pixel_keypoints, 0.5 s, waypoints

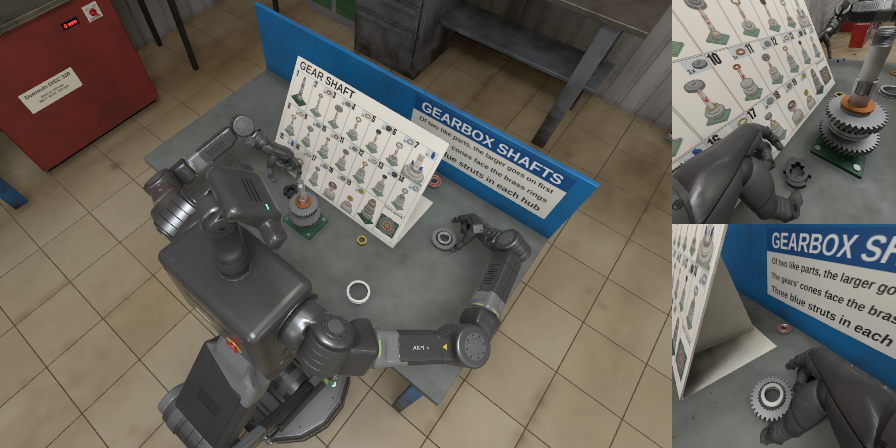R 365 32 1226, -50 35 79, 18 -85 50, 63, tips 15 -6 124, 15 100 125, 6 44 74, -10 40 66, -22 39 59. L -169 -155 1348, 11 86 50, -98 19 -11, 44, tips 15 -7 120, 15 -87 121, 6 -43 74, -10 -40 66, -21 -39 59. Base. Camera 1924, -1 -51 -86

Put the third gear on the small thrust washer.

R636499542607534542608504537t500501500i500500500m500500500r500500500l500501500 L443380500438433500460428500t500500500i500500500m500500500r500500500l500500500 B500500500
